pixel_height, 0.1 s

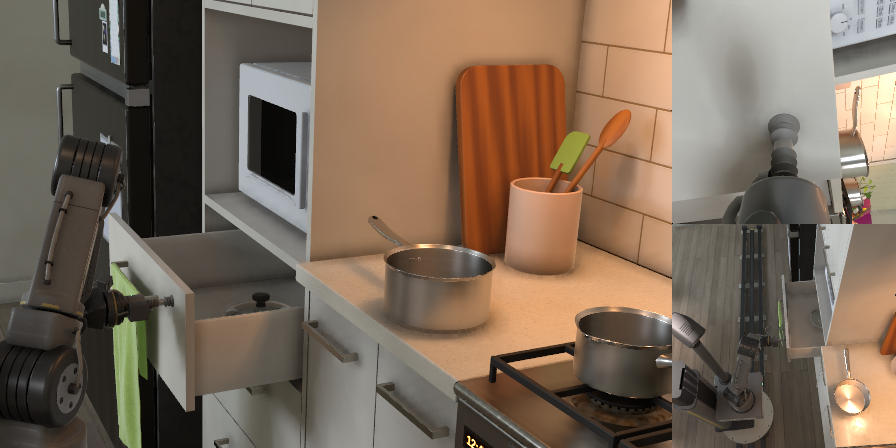R -287 635 1701, 90 0 44, 0 -100 0, 0. Base. Camera 796, 1 27 96, 100 -4 0

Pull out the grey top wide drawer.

R145303161500500500500 B500500500
